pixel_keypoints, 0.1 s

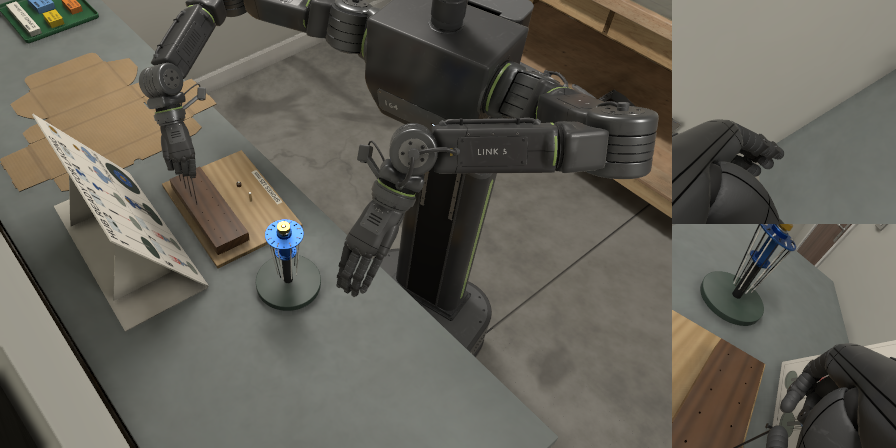R -319 -115 1425, 0 65 76, 33 72 -61, 5, tips 14 27 91, 15 53 92, 5 37 62, -8 34 55, -18 33 50. L 41 61 1012, 0 65 76, 60 -61 52, 81, tips 13 10 103, 18 -89 104, 3 -90 105, -11 -90 102, -24 -88 86. Base. Camera 1155, 0 -65 -76

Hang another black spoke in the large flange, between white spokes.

R346364506t500500500i500500500m500500500r500500499l500500500 L528480500543527500506588500 B500500500
